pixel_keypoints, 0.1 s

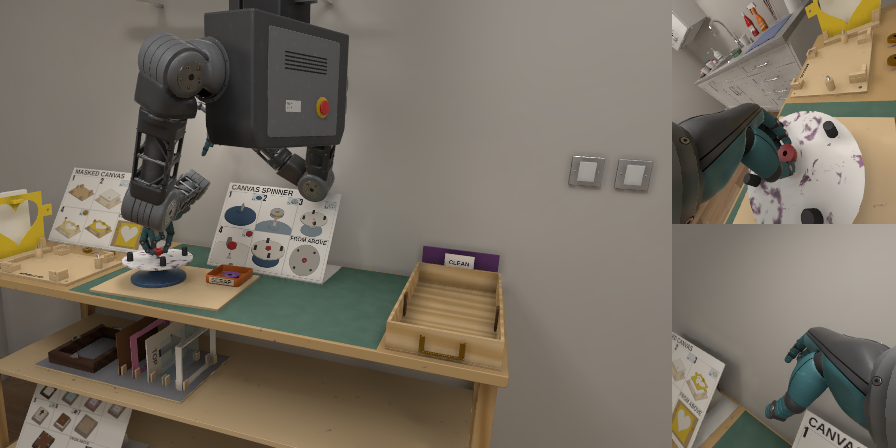R -434 -259 1631, -50 75 43, 7 -46 88, 49, tips 15 3 125, 14 90 125, 6 44 74, -10 40 66. L -531 76 1437, -5 97 23, 88 -7 47, 23, tips 15 -29 124, 24 -67 125, 6 -66 125, -10 -43 56. Base. Camera 533, 5 -97 -23

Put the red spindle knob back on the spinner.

R386341500370389503376381497t500500500i500501500m500500500r500500500 L322479501329536498319538503t502484495i498510497m500507498r500501500
